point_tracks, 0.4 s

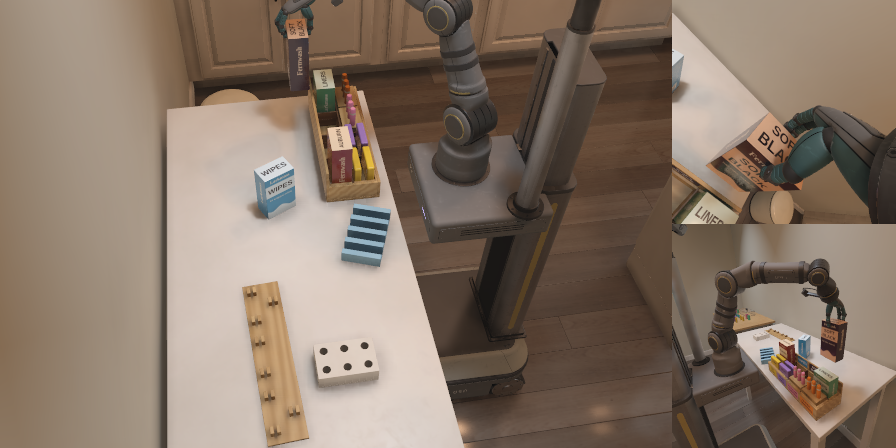R -102 -490 1795, -1 64 77, -99 10 -10, 47, tips 13 8 104, 18 67 105, 4 68 105. Base. Camera 1373, 1 -65 -76
0: (293.5, -11.1, 1.703)
1: (308.0, 30.1, 1.799)
2: (281.9, 32.0, 1.792)
3: (0.013, 0.008, 0.104)
4: (0.018, 0.067, 0.105)
5: (0.004, 0.068, 0.105)
base: (0.000, 0.000, 0.000)

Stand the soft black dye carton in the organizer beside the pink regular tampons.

0: (295.4, -11.6, 1.699)
1: (306.9, 30.0, 1.794)
2: (286.5, 31.4, 1.789)
3: (0.015, 0.020, 0.103)
4: (0.018, 0.060, 0.104)
5: (0.004, 0.062, 0.104)
base: (-0.066, 0.052, 0.002)
